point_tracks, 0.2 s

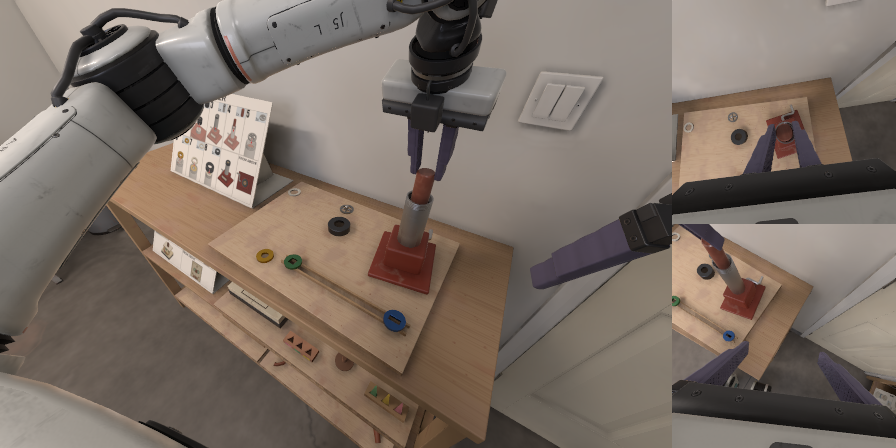R 292 64 263, 7 45 89, 98 12 -14, 128. L 157 -96 431, 23 46 86, 84 36 -42, 31. Base. Head 21 41. Camera 461, 0 -76 -65
0: (794.6, 239.8, 0.156)
1: (537.8, 274.0, 0.273)
2: (699.6, 296.0, 0.252)
10: (434.6, 107.2, 0.327)
11: (441.9, 171.0, 0.420)
12: (412.7, 163.1, 0.441)
base: (0.000, 0.000, 0.000)
head: (0.360, 0.713)

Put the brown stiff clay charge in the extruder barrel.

10: (431.3, 121.3, 0.339)
11: (430.2, 177.9, 0.438)
12: (418.9, 174.6, 0.446)
head: (0.361, 0.713)
